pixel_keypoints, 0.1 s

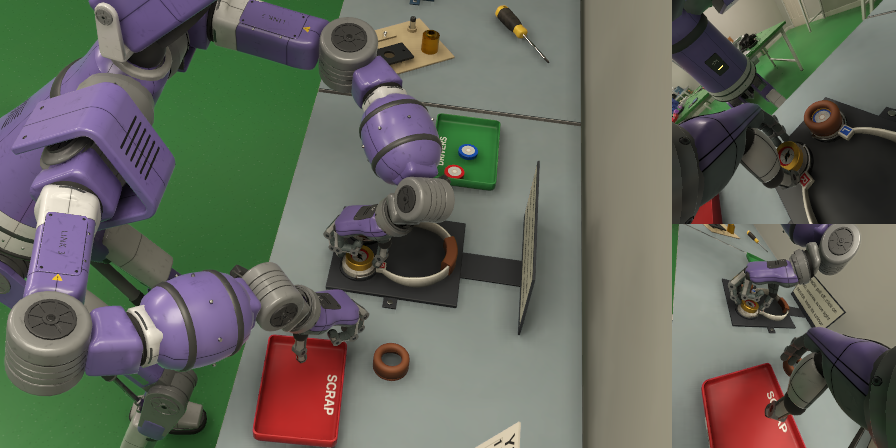R -15 176 1470, -3 68 73, 81 -41 41, 71, tips 15 4 124, 24 90 125, 6 90 126, -10 40 66. L 40 50 1646, -3 68 73, 89 36 -29, 48, tips 15 -15 124, 24 -78 125, 6 -78 125, -10 -40 66. Base. Camera 1274, 3 -68 -73

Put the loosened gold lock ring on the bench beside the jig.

R491598500463695499514652501t500500500i500501500m500501500r500500499 L526469500536550502510536498t500488498i500505499m500505499r500500499 B500500500
